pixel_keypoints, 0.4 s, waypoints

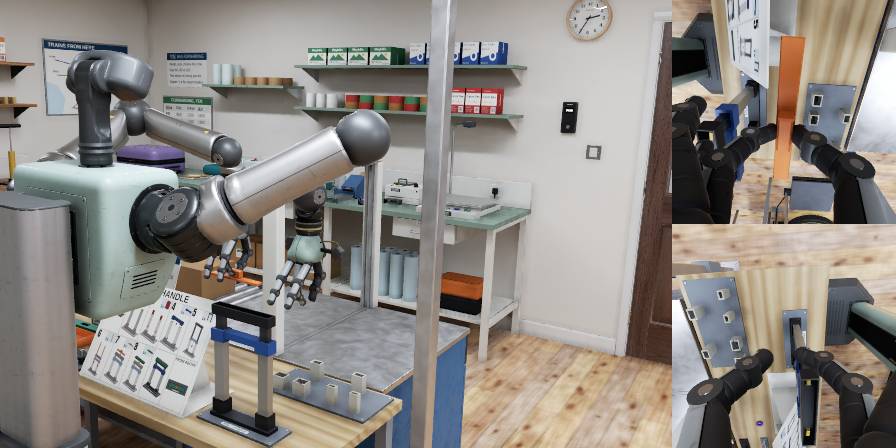R -65 164 1485, -3 98 19, -55 15 -82, 19, tips 0 -19 145, 23 103 129, 0 18 146, -23 103 129. L -260 118 1702, -4 98 17, 58 -12 81, 9, tips 0 15 144, 23 -77 145, 0 -12 146, -23 -77 145. Base. Camera 814, 2 -98 -20

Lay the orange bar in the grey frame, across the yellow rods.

R472530500475604498467610502t500500500i500500500m500500500r500500500 L387511402389585401382588404t500491496m500516493r500500500 B500500500
